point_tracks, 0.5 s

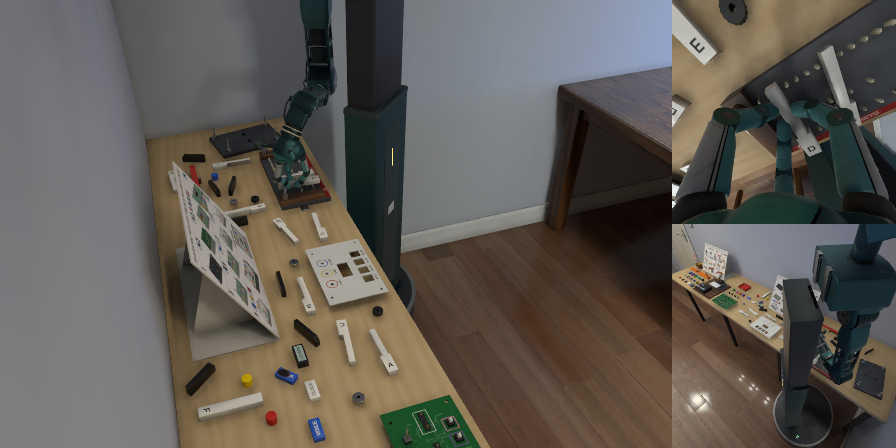R -133 -124 1751, 2 78 63, 68 -47 56, 15, tips 0 -15 150, 16 9 152, -12 7 150. Base. Camera 954, -3 -82 -58
0: (287.6, 147.3, 1.676)
1: (286.4, 184.1, 1.741)
2: (294.9, 179.1, 1.761)
3: (0.000, -0.015, 0.150)
4: (0.016, 0.009, 0.152)
5: (-0.012, 0.007, 0.150)
base: (0.000, 0.000, 0.000)

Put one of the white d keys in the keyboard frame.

0: (288.0, 151.7, 1.685)
1: (288.5, 187.2, 1.755)
2: (293.3, 184.3, 1.766)
3: (0.000, -0.009, 0.147)
4: (0.003, 0.001, 0.145)
5: (-0.004, 0.002, 0.145)
